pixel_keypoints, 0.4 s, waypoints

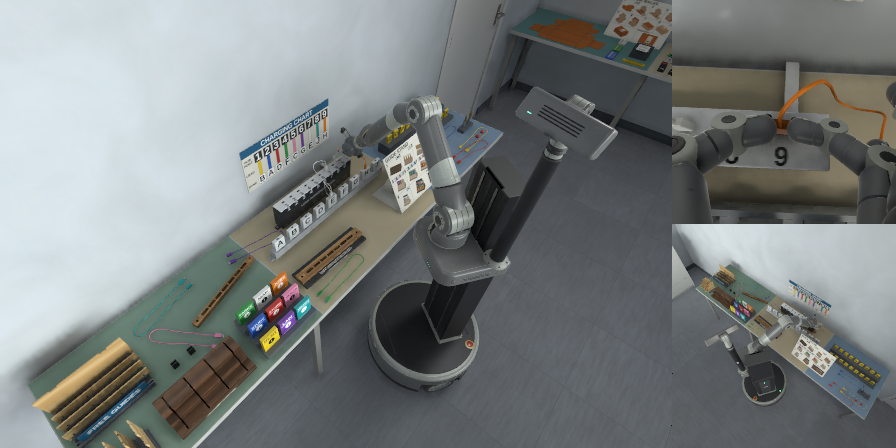R 16 -355 1976, -51 16 85, 66 -56 50, 8, tips 0 -18 159, 30 94 176, 0 13 161, -30 94 177. Base. Camera 1442, 0 -65 -76

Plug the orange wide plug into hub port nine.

R513381500501397503503395499t500515491i500499500m500477485r500500500 B500500500
